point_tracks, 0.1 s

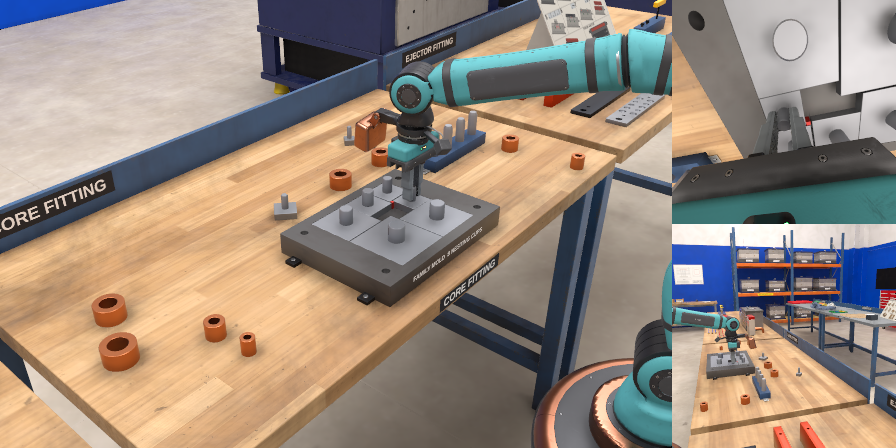R 156 -66 1454, 2 85 52, -67 40 -63, 17. Camera 1619, -2 -86 -51
0: (412.8, 137.3, 1.392)
1: (416.0, 187.6, 1.466)
2: (405.2, 194.2, 1.443)

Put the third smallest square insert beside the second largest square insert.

0: (412.9, 138.2, 1.392)
1: (417.8, 187.5, 1.469)
2: (403.8, 196.1, 1.439)
